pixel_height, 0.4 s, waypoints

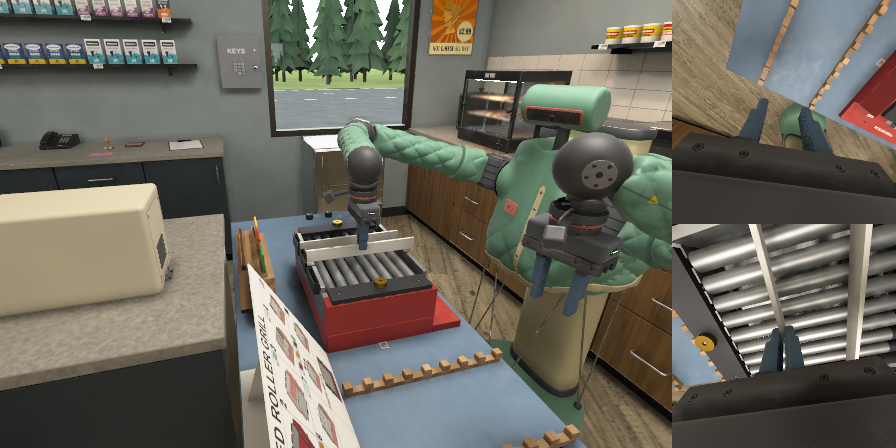R 67 423 845, 0 100 0, -27 0 96, 5. L 337 332 475, 0 100 0, -50 0 86, 42. Base. Camera 613, 0 40 92, 100 0 0

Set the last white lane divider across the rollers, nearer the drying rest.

R361246181500500500495 L552297281 B500500500
